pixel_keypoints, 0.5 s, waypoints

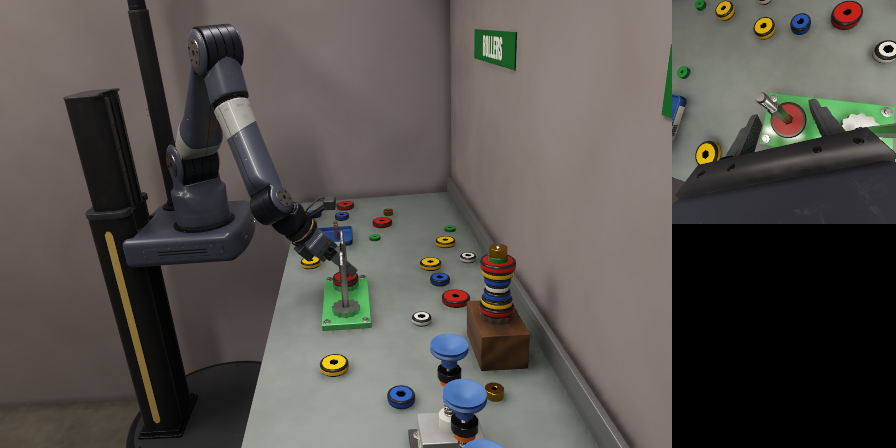R 17 88 1183, 66 57 49, 38 30 -87, 70. Base. Camera 580, -9 -93 -36

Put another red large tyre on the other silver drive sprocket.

R467417464493459474514475470 B500500500
